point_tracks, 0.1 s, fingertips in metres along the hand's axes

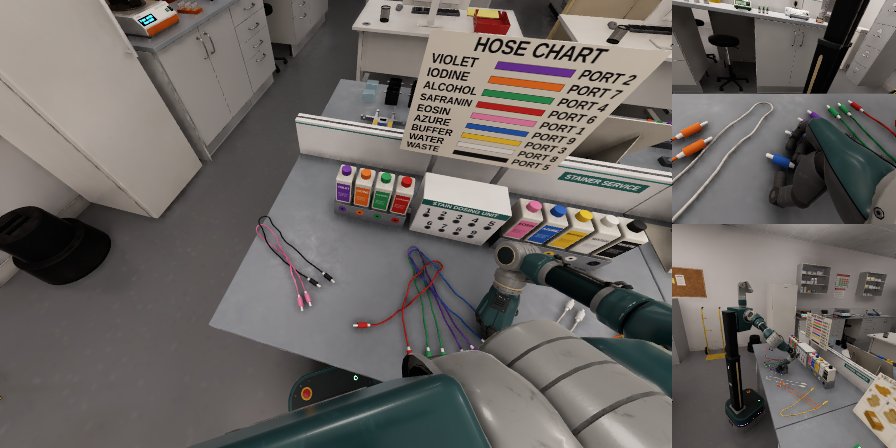R 436 291 635, 34 75 57, -70 60 -39, 21, tips 16 22 107, 17 72 108, 6 44 74, -10 40 66, -21 39 60. Base. Head -15 56. Camera 1513, 0 -56 -83
0: (503.0, 308.3, 0.567)
1: (503.7, 327.4, 0.643)
2: (497.0, 339.6, 0.627)
3 thumb: (0.016, 0.022, 0.107)
4 index: (0.017, 0.072, 0.108)
5 middle: (0.006, 0.044, 0.074)
6 ring: (-0.010, 0.040, 0.066)
7 little: (-0.021, 0.039, 0.060)
base: (0.000, 0.000, 0.000)
head: (-0.262, 0.978)

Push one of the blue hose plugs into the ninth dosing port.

0: (502.6, 308.9, 0.569)
1: (502.8, 328.8, 0.644)
2: (497.3, 338.7, 0.631)
3 thumb: (0.017, 0.027, 0.106)
4 index: (0.017, 0.068, 0.108)
5 middle: (0.006, 0.044, 0.075)
